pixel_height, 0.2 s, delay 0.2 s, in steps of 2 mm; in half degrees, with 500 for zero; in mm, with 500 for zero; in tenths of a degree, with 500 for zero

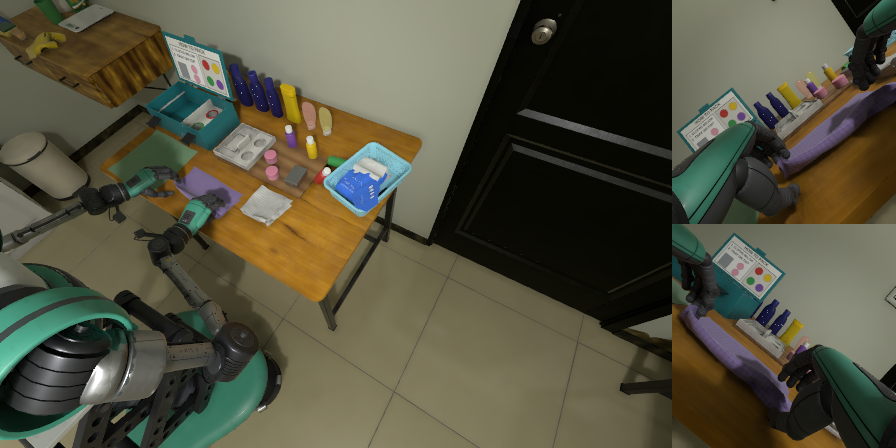R -450 788 539, 20 82 54, 29 -58 76, 36, tips 15 22 124, 21 74 126, 4 73 125, -13 74 121, -27 76 109. L -605 789 644, 41 82 39, -60 57 -56, 34, tips 15 -23 124, 21 -72 125, 4 -72 125, -12 -72 121, -28 -75 109. Base. Camera 1528, -6 86 51, 100 7 0

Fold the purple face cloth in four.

R211210370500500500508t499492501i500500500m500500500r500500500l500500500 L172186370500500500503t500502501i500500500m500500500r500501500l500500500 B500500500
